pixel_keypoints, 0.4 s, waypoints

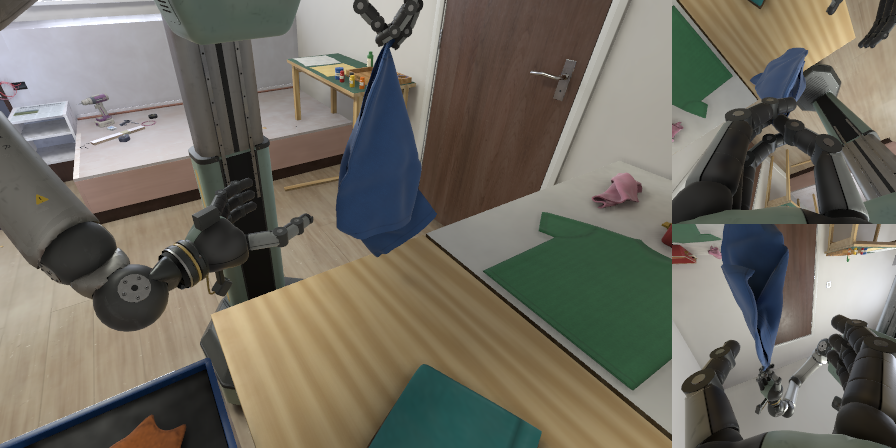R -101 -25 578, 59 -47 66, -81 -34 48, 105, tips 0 -62 145, 23 61 147, 0 60 147, -23 60 147. L 71 -278 533, 1 81 59, -99 -8 12, 0, tips 0 -3 140, 23 4 141, 0 -17 149, -23 4 142. Base. Camera 594, 0 -81 -59

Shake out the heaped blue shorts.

R374533499467497497408458501t500500500i500500500m500500500r500500500 L554101499t500489494i500499500m500523491r500500500 B500500500
